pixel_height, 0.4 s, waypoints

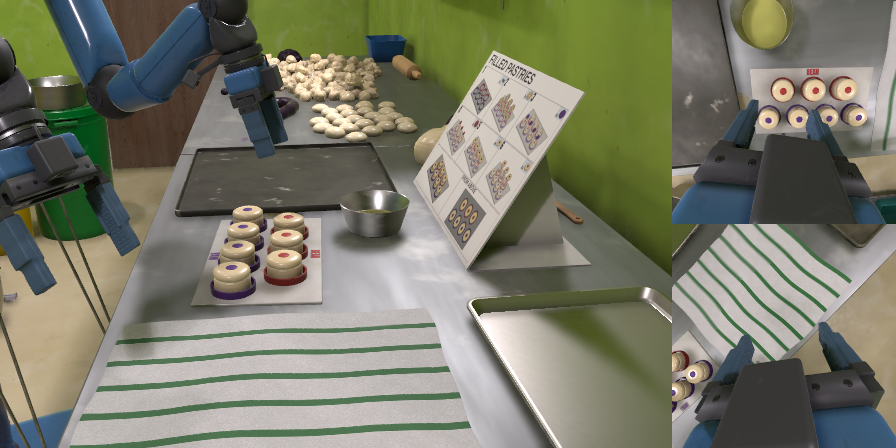R -253 285 635, 48 82 -30, -53 0 -85, 94. L -107 290 1092, 29 96 -5, -18 1 -98, 70. Base. Camera 456, -1 37 93, 100 1 0

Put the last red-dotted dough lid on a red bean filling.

done
